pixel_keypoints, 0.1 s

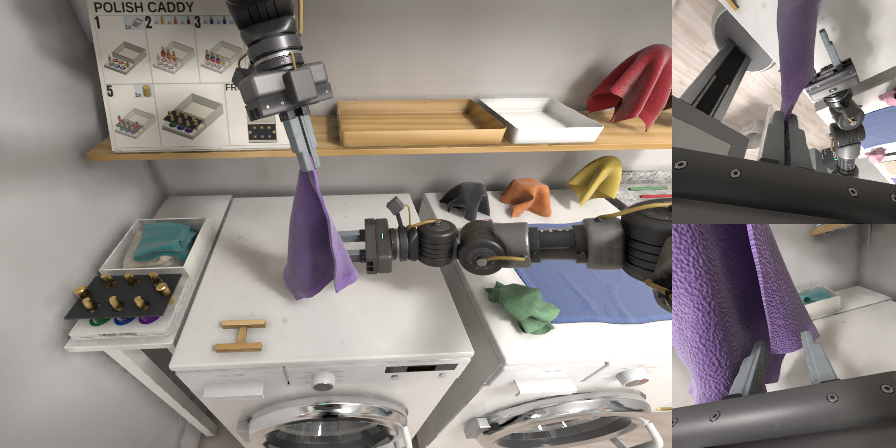R -14 46 569, -99 5 12, 6 -66 75, 39. L -40 -91 411, 26 89 37, 76 -43 49, 3. Base. Head -3 41. Camera 558, 0 -75 -66

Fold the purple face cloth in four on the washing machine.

R559533486497551492500515500 L445272499477403497467408502 E500500
